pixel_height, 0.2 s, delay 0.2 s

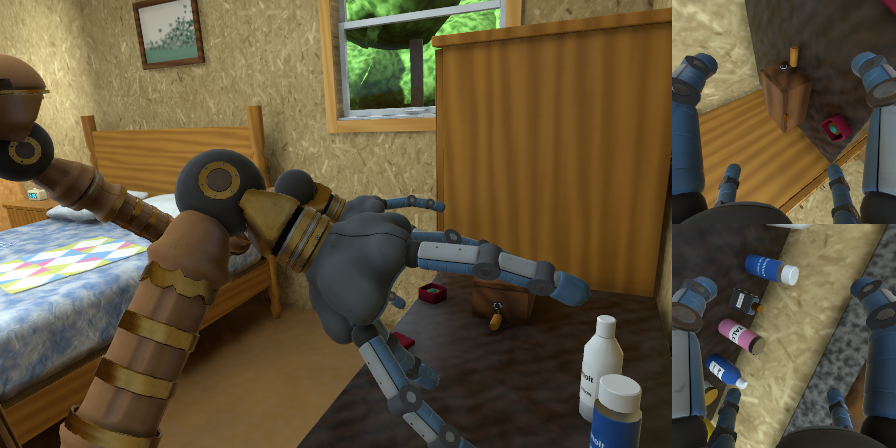R 124 235 397, 84 54 -9, 40 -71 -57, 195, tips 0 -110 179, 109 0 179, 0 109 179, -109 0 179. L 148 325 905, 86 52 -2, -46 74 -49, 195, tips 0 110 179, 109 0 179, 0 -109 179, -109 0 179. Camera 473, -2 27 96, 100 7 0

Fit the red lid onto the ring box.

Rt500500500i500500500m500500500r500500500 L414265129498497519471t500482500i481500500m500519500r518500500
